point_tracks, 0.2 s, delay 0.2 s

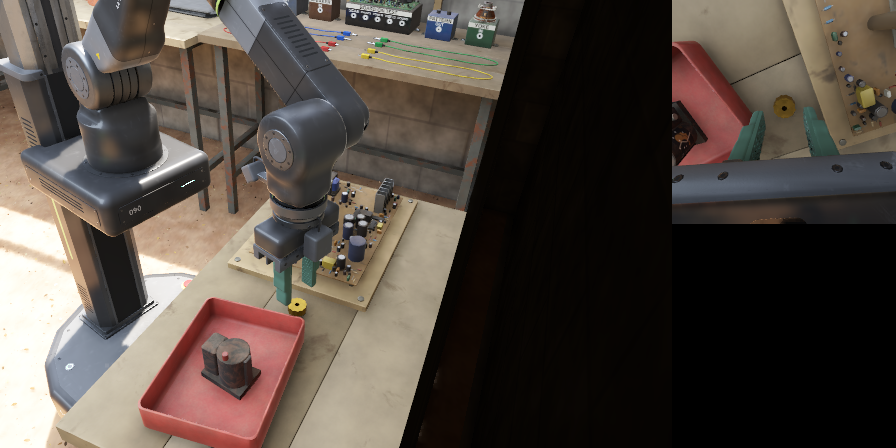R -54 85 692, -6 80 59, 64 -43 64, 40. Camera 1375, 6 -80 -59
0: (297.3, 214.2, 0.621)
1: (280.5, 295.9, 0.673)
2: (310.2, 274.1, 0.711)

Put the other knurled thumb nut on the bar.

0: (297.6, 221.1, 0.627)
1: (281.3, 301.7, 0.679)
2: (310.3, 279.5, 0.717)
